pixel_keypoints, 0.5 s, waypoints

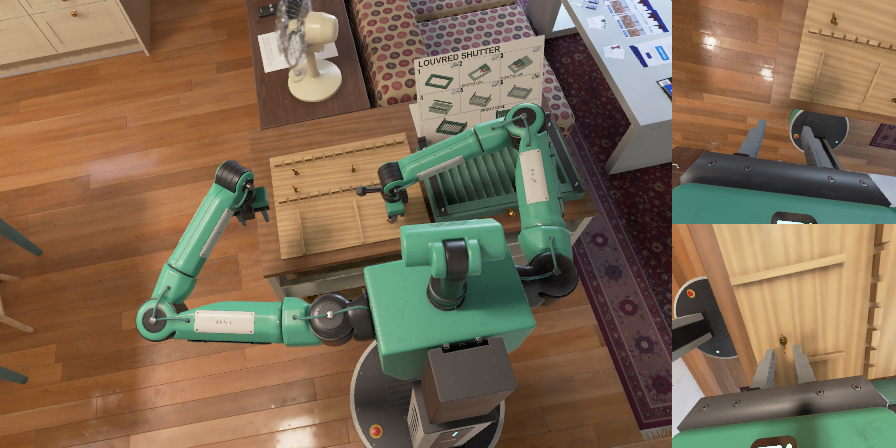R 178 -32 1629, 10 46 88, -15 -87 47, 27. L -223 -13 1430, 10 46 88, 98 -18 -1, 52. Base. Camera 1504, -10 -46 -88

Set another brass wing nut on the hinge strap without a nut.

R554465522556502521553484521 L408459500 B500500500
